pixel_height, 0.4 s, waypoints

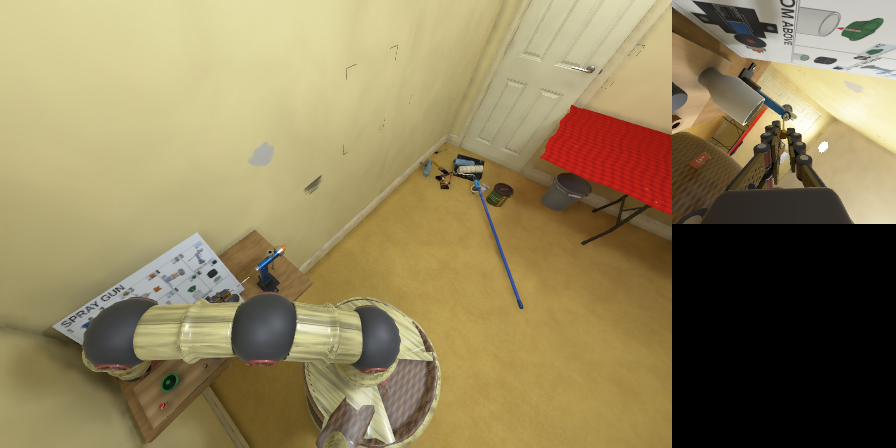R -372 805 293, 67 5 74, -46 -76 47, 9. Base. Camera 955, 1 80 60, 100 -1 0

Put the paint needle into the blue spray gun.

R228293149502499495498 B500500500
